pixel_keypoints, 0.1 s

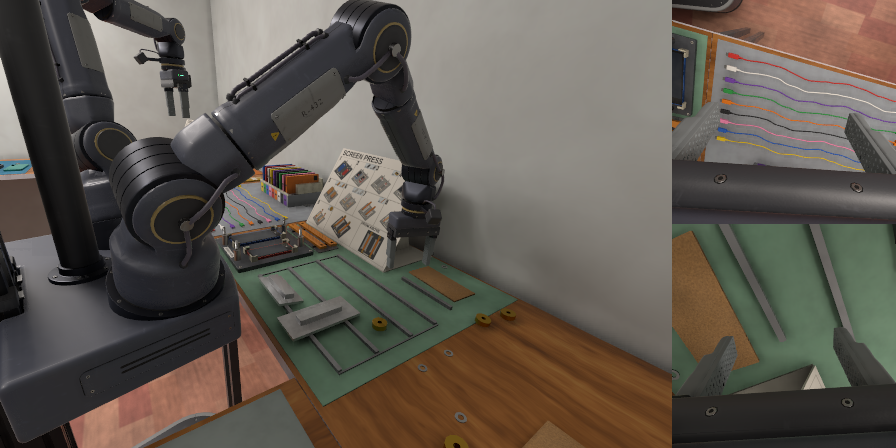R 175 89 766, -5 94 35, -97 4 -25, 84. L -496 -350 1000, -4 94 35, -69 -28 66, 110. Base. Camera 408, 4 -94 -35

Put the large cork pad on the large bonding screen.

R602489494611555504576565484 L338271500336332500351335500 B500500500
